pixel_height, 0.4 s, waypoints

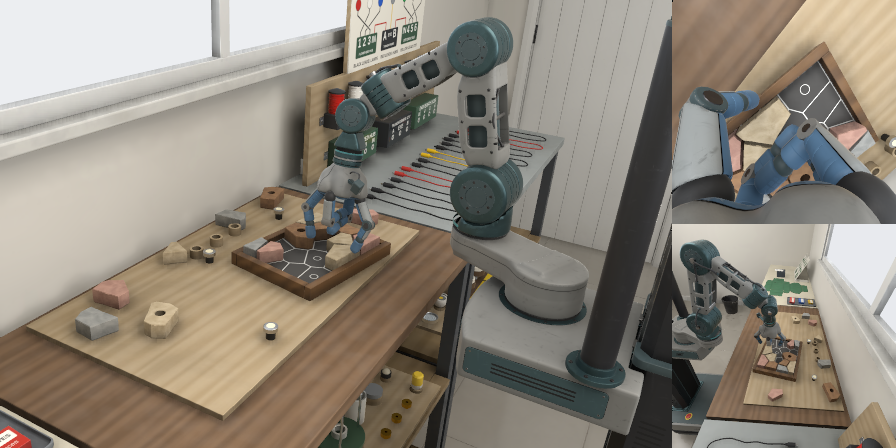R 31 626 1271, -12 98 -19, -85 0 52, 88, tips 0 -54 157, -23 0 97, 0 53 157, 15 0 130. Base. Camera 719, 3 42 91, 100 -6 0

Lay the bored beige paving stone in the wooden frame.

R272251102503548496501t500500500i499500502m500501500r503500497 B500500500
